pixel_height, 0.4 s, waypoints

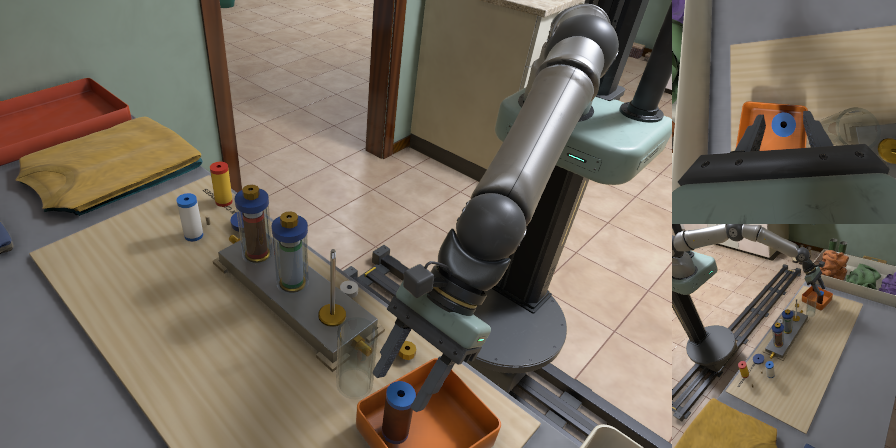R 89 564 386, -42 82 -39, -67 0 74, 53. Base. Camera 688, 1 63 78, 100 -1 0

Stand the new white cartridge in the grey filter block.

R360330164501500499499
